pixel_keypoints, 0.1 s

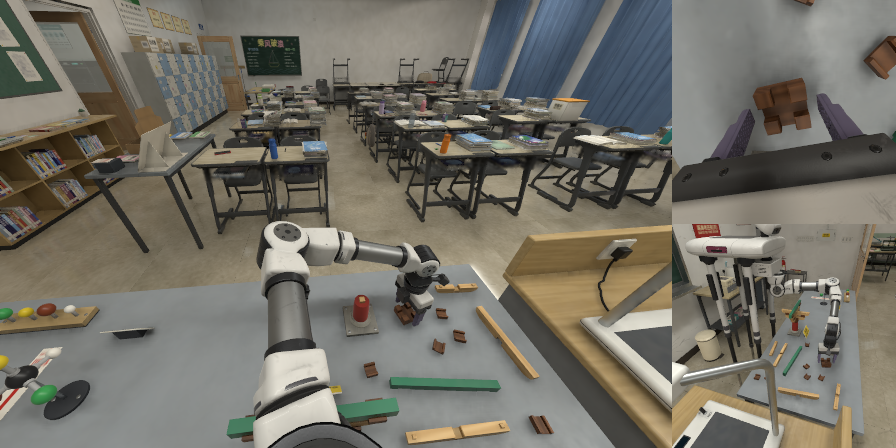R 227 275 715, 0 80 59, 37 55 -75, 78. Base. Camera 682, 0 -81 -59

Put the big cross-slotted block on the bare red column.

R576595511560611510578650511
